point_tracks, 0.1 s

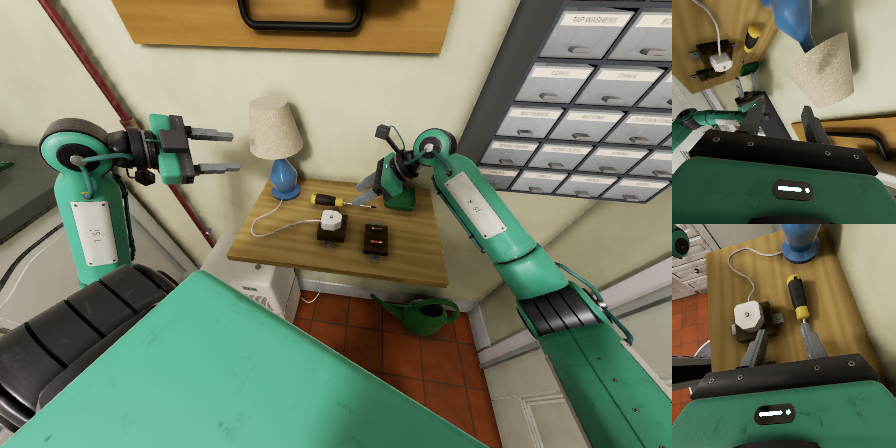R 59 -78 587, -68 37 63, 22 -72 65, 50. L -218 -148 461, 77 -17 62, -25 -97 4, 54. Camera 1331, 0 -67 -75
0: (396.9, 169.4, 0.510)
1: (355.5, 202.0, 0.564)
2: (359.7, 185.0, 0.610)
10: (155.2, 149.3, 0.387)
11: (224.7, 134.0, 0.463)
12: (233.0, 168.5, 0.460)

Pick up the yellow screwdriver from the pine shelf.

0: (383.8, 163.0, 0.543)
1: (348.1, 197.0, 0.596)
2: (351.1, 180.8, 0.642)
10: (157.0, 143.6, 0.381)
11: (229.2, 130.9, 0.454)
12: (234.7, 167.4, 0.456)
